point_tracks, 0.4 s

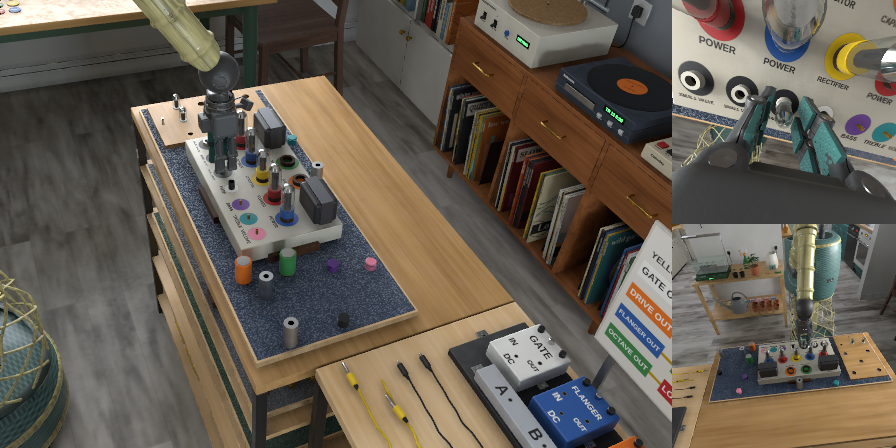R -266 -152 1620, -7 74 67, 43 63 -65, 33. Base. Camera 1096, 8 -74 -67
0: (219.9, 115.2, 1.540)
1: (218.1, 152.1, 1.637)
2: (225.5, 164.8, 1.603)
base: (0.000, 0.000, 0.000)

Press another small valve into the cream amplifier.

0: (219.7, 111.9, 1.536)
1: (218.0, 149.1, 1.633)
2: (225.3, 161.7, 1.599)
